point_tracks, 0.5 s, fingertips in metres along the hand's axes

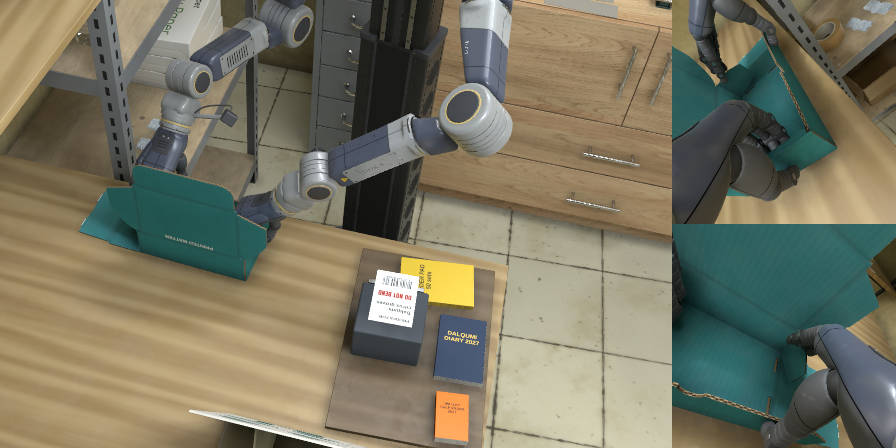R -323 -47 1721, -8 75 65, -40 58 -71, 96, tips 11 -1 121, 22 113 121, -3 122 122, -14 115 119, -31 112 97. L -152 28 1708, -8 71 69, 96 25 -14, 21, tips 15 -32 124, 21 -69 125, 4 -69 125, -12 -67 122, -27 -68 109. Base. Camera 2174, 6 -67 -74
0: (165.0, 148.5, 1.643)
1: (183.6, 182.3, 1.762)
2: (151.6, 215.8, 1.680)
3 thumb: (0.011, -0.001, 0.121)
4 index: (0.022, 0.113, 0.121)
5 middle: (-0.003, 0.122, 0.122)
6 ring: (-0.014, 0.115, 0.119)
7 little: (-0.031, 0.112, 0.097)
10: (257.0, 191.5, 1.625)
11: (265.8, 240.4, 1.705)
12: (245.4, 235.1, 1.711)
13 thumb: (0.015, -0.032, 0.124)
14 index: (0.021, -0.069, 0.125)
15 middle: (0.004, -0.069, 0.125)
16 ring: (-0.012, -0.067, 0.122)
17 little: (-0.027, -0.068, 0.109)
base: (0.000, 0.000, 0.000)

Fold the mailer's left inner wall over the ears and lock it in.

0: (164.4, 151.2, 1.646)
1: (183.4, 184.3, 1.765)
2: (153.6, 216.9, 1.689)
3 thumb: (0.011, 0.000, 0.121)
4 index: (0.022, 0.114, 0.121)
5 middle: (-0.004, 0.110, 0.126)
6 ring: (-0.013, 0.116, 0.118)
7 little: (-0.031, 0.111, 0.097)
10: (258.7, 192.3, 1.624)
11: (262.8, 239.9, 1.705)
12: (251.7, 237.0, 1.708)
13 thumb: (0.019, -0.059, 0.113)
14 index: (0.020, -0.053, 0.121)
15 middle: (0.004, -0.061, 0.122)
16 ring: (-0.012, -0.062, 0.120)
17 little: (-0.027, -0.066, 0.109)
